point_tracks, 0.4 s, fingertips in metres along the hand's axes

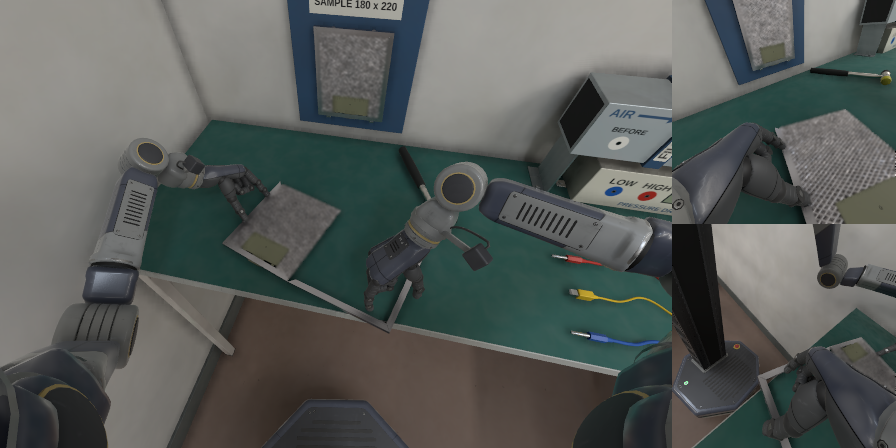R 104 137 547, 15 75 64, -97 24 -6, 51, tips 15 2 125, 15 91 126, 6 43 74, -10 40 66, -21 39 59. L -198 -49 716, 44 70 56, -48 71 -51, 49, tips 23 -4 127, 18 -90 128, 6 -44 63, -10 -42 56, -22 -41 51. Base. Head 1 53. Camera 562, 0 -60 -80
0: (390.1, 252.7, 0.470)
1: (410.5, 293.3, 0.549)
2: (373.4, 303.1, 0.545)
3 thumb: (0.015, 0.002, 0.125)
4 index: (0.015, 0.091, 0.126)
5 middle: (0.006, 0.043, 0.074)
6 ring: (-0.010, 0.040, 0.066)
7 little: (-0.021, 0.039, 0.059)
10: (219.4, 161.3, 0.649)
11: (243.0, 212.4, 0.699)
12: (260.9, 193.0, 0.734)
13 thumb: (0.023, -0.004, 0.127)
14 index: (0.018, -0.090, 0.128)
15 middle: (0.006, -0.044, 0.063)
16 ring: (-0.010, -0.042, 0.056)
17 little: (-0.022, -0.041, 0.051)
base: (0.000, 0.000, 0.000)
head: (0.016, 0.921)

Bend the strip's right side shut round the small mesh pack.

0: (385.7, 259.8, 0.460)
1: (409.6, 304.9, 0.530)
2: (367.5, 305.4, 0.542)
3 thumb: (0.015, 0.000, 0.124)
4 index: (0.015, 0.095, 0.125)
5 middle: (0.006, 0.043, 0.075)
7 little: (-0.021, 0.039, 0.060)
10: (222.3, 167.3, 0.661)
11: (246.5, 215.4, 0.713)
12: (260.5, 200.5, 0.741)
13 thumb: (0.015, -0.016, 0.128)
14 index: (0.016, -0.074, 0.128)
17 little: (-0.021, -0.041, 0.052)
head: (0.018, 0.921)
